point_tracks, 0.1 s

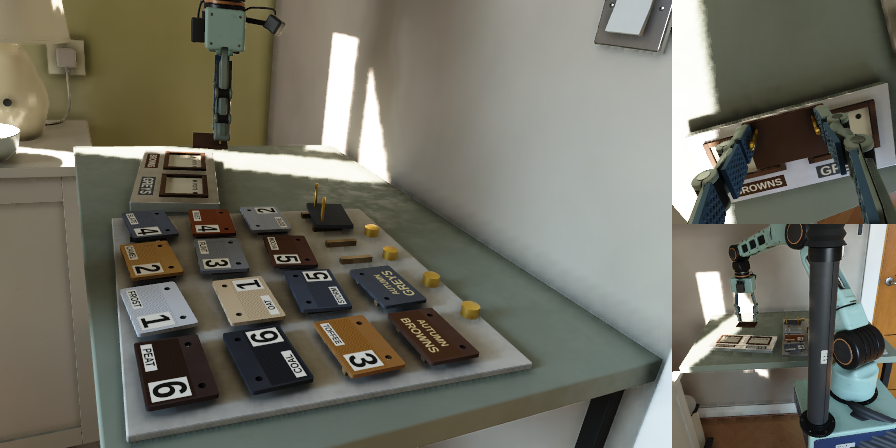R -194 -171 939, -11 92 37, 23 38 -90, 63. Base. Camera 319, 11 -92 -37
0: (222.5, 48.3, 0.895)
1: (219.3, 116.9, 0.977)
2: (221.4, 127.6, 0.902)
base: (0.000, 0.000, 0.000)

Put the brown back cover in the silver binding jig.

0: (206.0, 50.6, 0.930)
1: (204.2, 116.8, 1.009)
2: (205.0, 126.6, 0.940)
